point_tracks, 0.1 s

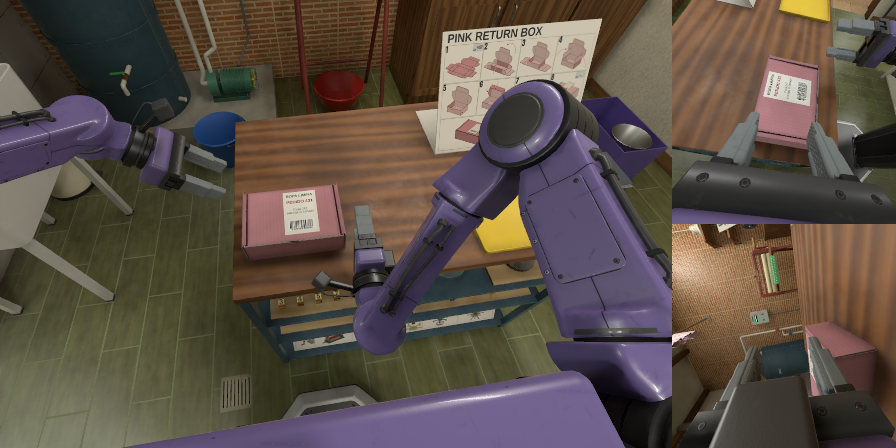R 51 -1 638, -8 -77 63, 4 63 77, 60. L -229 -87 620, 72 27 64, 15 83 -53, 60. Base. Head -9 57. Camera 1489, 0 -54 -84
0: (369.2, 275.2, 0.562)
1: (361.0, 208.9, 0.607)
2: (360.1, 234.5, 0.669)
10: (148.5, 151.8, 0.544)
11: (215.4, 193.9, 0.599)
12: (217.2, 162.6, 0.642)
base: (0.000, 0.000, 0.000)
head: (-0.149, 0.999)

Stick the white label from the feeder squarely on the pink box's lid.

done
